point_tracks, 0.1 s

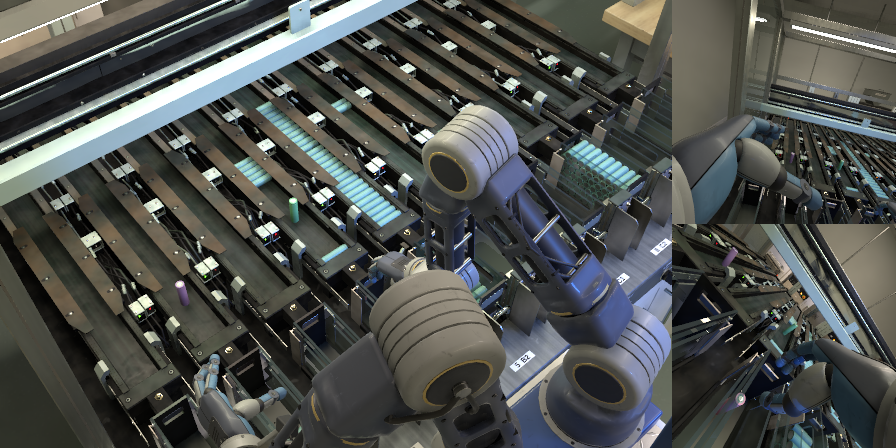R 96 122 1446, -12 51 85, -62 -71 33, 37, tips 12 15 104, 20 64 105, 5 64 105, -8 34 55. L -121 208 994, 31 -38 87, 91 37 -17, 81, tips 13 10 103, 18 -89 104, 3 -89 105, -11 -90 102. Camera 1260, -2 -66 -75
0: (395.9, 256.4, 1.344)
1: (393.7, 296.2, 1.436)
2: (374.8, 274.7, 1.455)
3: (0.012, 0.015, 0.104)
4: (0.020, 0.064, 0.105)
5: (0.005, 0.064, 0.105)
6: (-0.008, 0.034, 0.055)
10: (203.0, 433.5, 0.890)
11: (278.6, 393.0, 0.986)
12: (211.6, 362.5, 1.003)
13: (0.013, 0.010, 0.103)
14: (0.018, -0.089, 0.104)
15: (0.003, -0.089, 0.105)
16: (-0.011, -0.090, 0.102)

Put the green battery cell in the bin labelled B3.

0: (392.1, 237.3, 1.322)
1: (390.4, 280.4, 1.414)
2: (367.3, 253.4, 1.436)
3: (0.013, 0.008, 0.104)
4: (0.020, 0.071, 0.105)
5: (0.005, 0.071, 0.105)
10: (202.9, 433.6, 0.890)
11: (278.5, 393.0, 0.986)
12: (211.5, 362.5, 1.003)
